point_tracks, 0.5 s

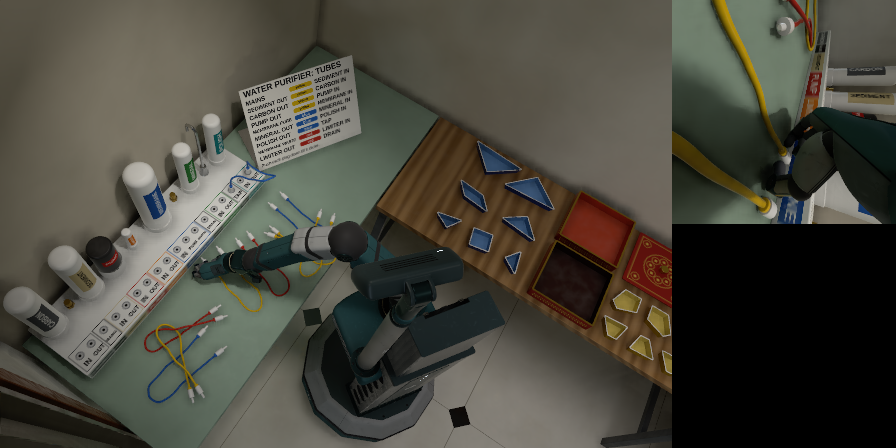R -417 126 1664, -43 -21 88, -85 43 -31, 14, tips 17 26 107, 17 67 107, 6 44 74. Base. Camera 1580, 11 -45 -89
0: (214.0, 273.2, 1.559)
1: (210.5, 259.6, 1.669)
2: (200.7, 264.4, 1.658)
3: (0.017, 0.026, 0.107)
4: (0.017, 0.067, 0.107)
5: (0.006, 0.044, 0.074)
base: (0.000, 0.000, 0.000)

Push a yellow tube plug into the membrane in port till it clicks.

0: (214.0, 273.2, 1.559)
1: (209.2, 260.3, 1.669)
2: (202.1, 263.8, 1.661)
3: (0.018, 0.032, 0.107)
4: (0.019, 0.058, 0.108)
